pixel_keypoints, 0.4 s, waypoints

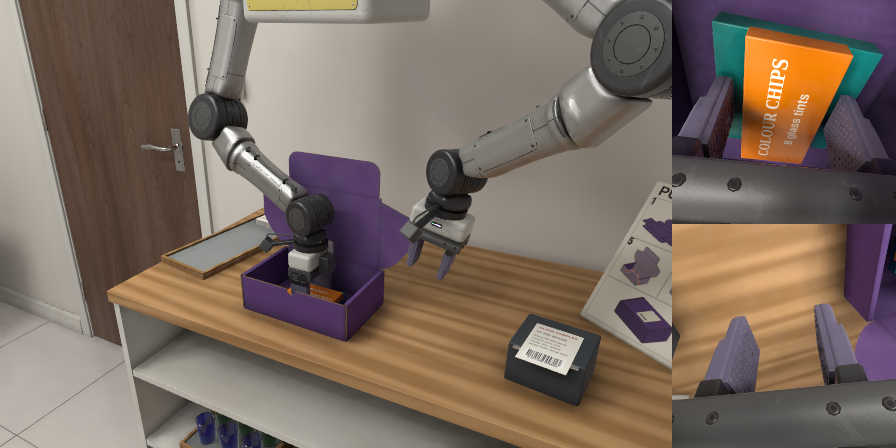R 161 67 895, -17 87 47, -85 -37 38, 45. L -49 141 1081, 1 92 38, 50 -33 80, 72. Base. Camera 581, -1 -92 -38

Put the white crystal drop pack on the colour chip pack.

R610465500 L465461476479530481454557474 B500500500
